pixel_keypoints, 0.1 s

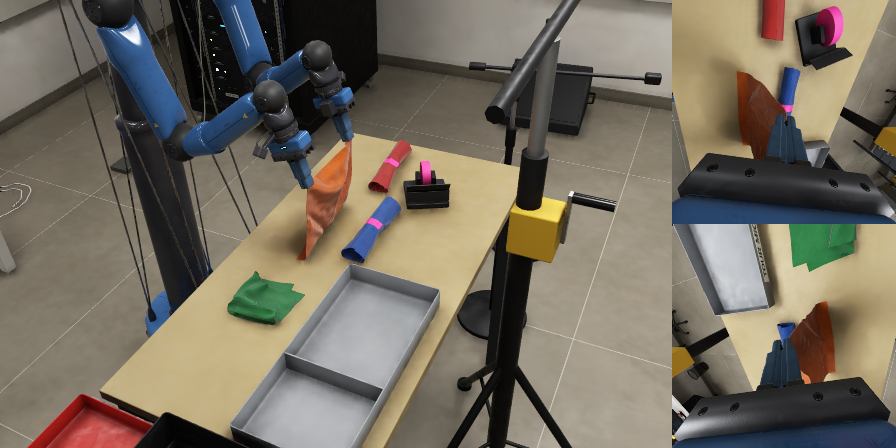R -70 -100 1648, 35 83 44, -81 4 58, 2. L 29 -232 1814, 34 83 44, 81 -3 -58, 2. Base. Camera 1165, -6 -80 -60

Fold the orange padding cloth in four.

R449360495471425495466426492 L494295495514356495510358492 B500500500
